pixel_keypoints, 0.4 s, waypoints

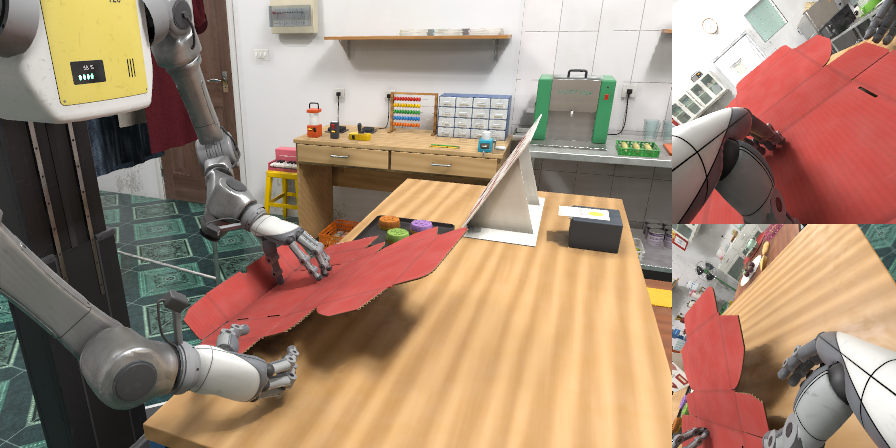R -107 182 791, 21 -14 97, 85 51 -11, 63, tips 12 11 134, 25 91 135, 6 91 136, -12 91 131. L -80 112 1097, 38 91 18, -78 21 59, 104, tips 9 10 133, 25 -111 135, 6 -114 135, -11 -113 131. Base. Camera 1366, -1 -94 -35

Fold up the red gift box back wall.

R437680588440620575482660576t501501500i500500500m500500500r500500500 L440503501444585498482573505t501496500i500498500m501502500r500500500 B500500500
